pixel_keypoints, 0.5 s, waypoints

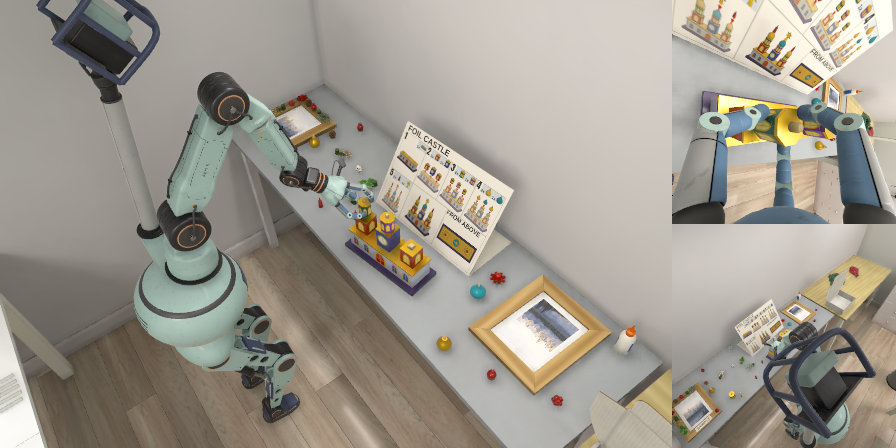R 89 -61 1737, 85 37 38, 24 36 -90, 38, tips 0 -27 146, 22 13 146, -25 14 146. Base. Camera 1474, -10 -65 -75

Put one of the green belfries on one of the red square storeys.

R495450505526470501531477509t499517493i484489492m521485489 B500500500
